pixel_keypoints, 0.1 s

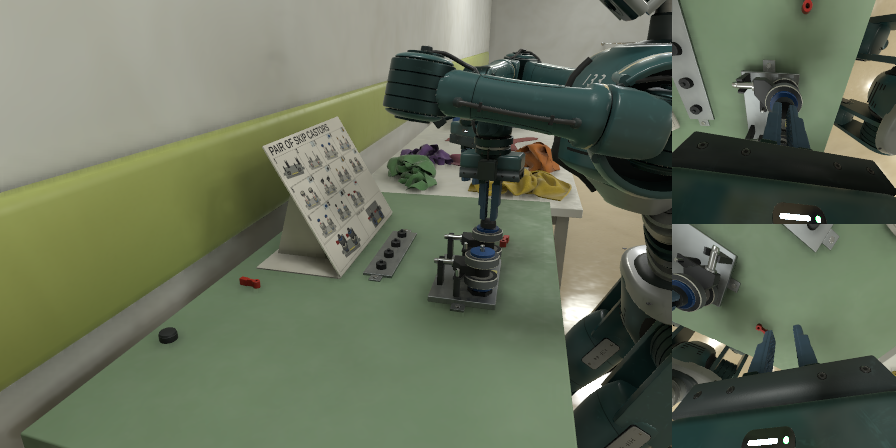R 306 -106 1121, 4 94 34, -42 -29 86, 27. L 300 -21 976, 4 94 34, 86 14 -48, 9. Base. Camera 1290, -4 -94 -34

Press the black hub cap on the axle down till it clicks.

R635349501639432501626426501 L653404505659494503641490506 B500500500
